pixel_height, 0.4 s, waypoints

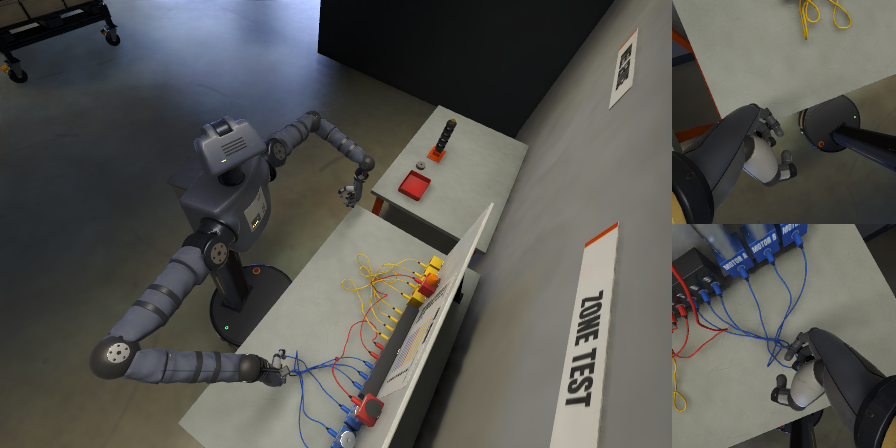R -44 1141 218, 34 64 69, 16 68 -71, 14, tips 17 27 106, 17 67 108, 6 43 74, -10 40 66, -21 39 60. L 156 1168 950, -77 64 -3, -59 -68 43, 13, tips 17 -27 106, 17 -67 108, 7 -43 74, -10 -40 66, -22 -39 60. Base. Camera 1311, 9 82 57, 99 -11 0

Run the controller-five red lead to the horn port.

R280357141501492499501t500500500i500500500m500500499r500501499l500500500 L341199143500500500501t500500501i500500500m500500500r500500499l500500500 B500500500
